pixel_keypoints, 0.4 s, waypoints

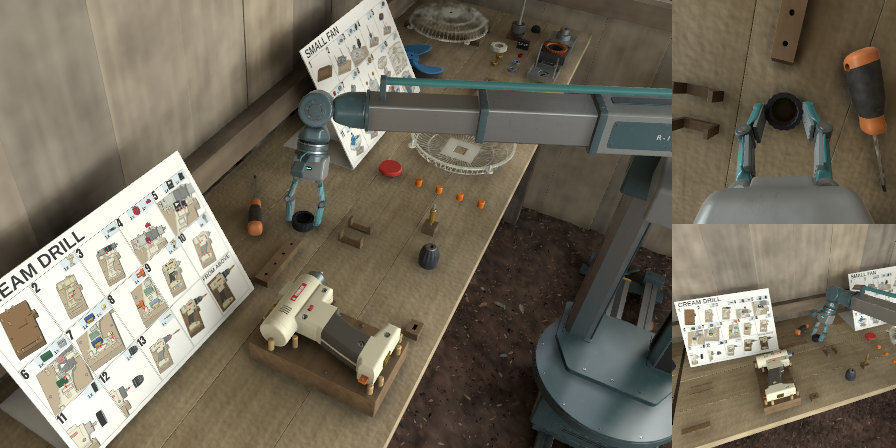R -68 -17 1351, -13 94 30, -98 -18 13, 47. Base. Camera 920, 5 -74 -67

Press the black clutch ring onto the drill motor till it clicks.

R474400497481487497454479496 B500500500
